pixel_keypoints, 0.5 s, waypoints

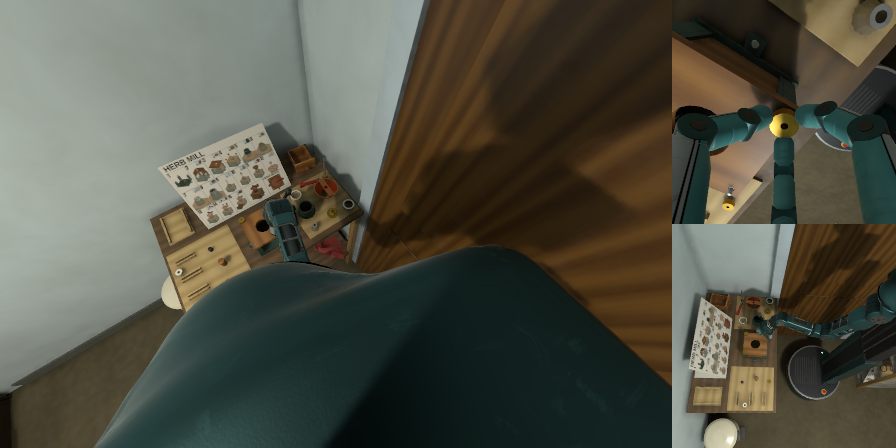R -208 8 880, -2 42 91, 61 73 -32, 23, tips 0 -20 152, 17 10 152, -17 10 152. Base. Camera 1702, 0 -45 -89

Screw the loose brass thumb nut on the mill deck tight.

R440480501440501494453504507t500495500i504503500m495502500 B500500500
